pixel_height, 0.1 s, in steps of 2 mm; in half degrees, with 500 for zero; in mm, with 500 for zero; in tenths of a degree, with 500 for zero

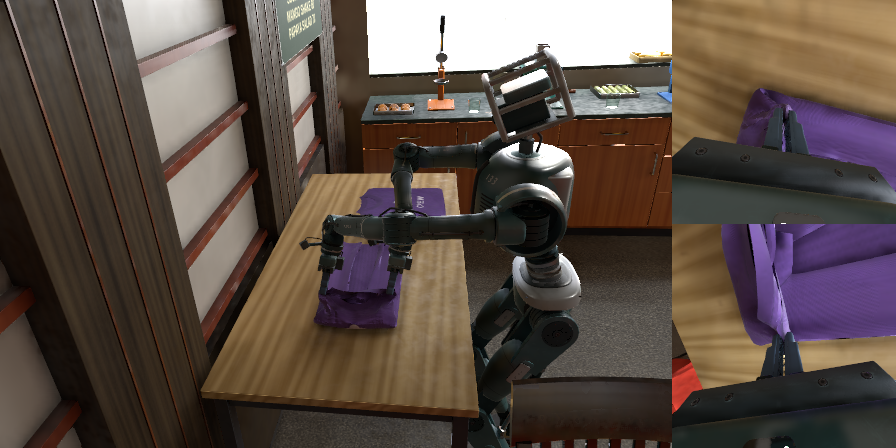R 96 926 1322, -25 94 -24, 11 27 96, 4. L -108 929 1349, -26 93 -25, 12 29 95, 6. Base. Camera 1811, -3 46 89, 100 7 0

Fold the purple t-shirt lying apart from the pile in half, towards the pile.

R389289442500500500496 L322289441500500500499 B499466500
